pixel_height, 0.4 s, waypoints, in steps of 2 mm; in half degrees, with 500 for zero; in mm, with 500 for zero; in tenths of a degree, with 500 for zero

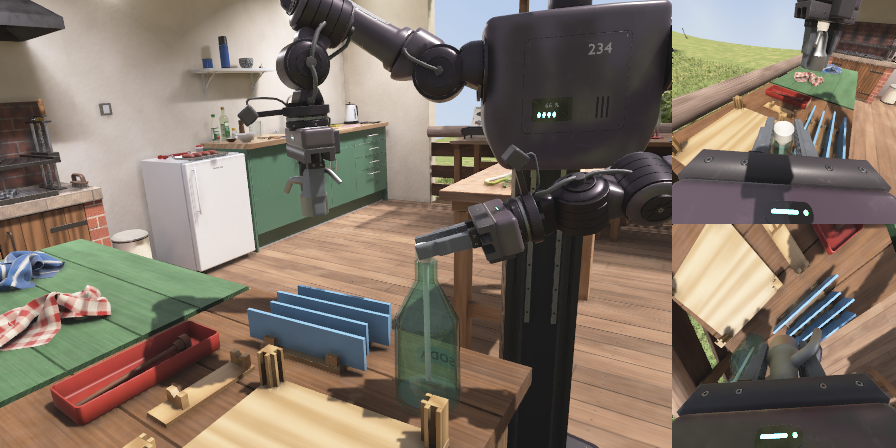R -45 164 711, 1 100 0, -32 0 95, 42. L 112 213 623, -95 27 15, 15 0 99, 27. Base. Camera 1239, -2 27 96, 100 6 0

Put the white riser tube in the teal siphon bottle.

R313204538500500500481 L424251509500500500540 B500500500
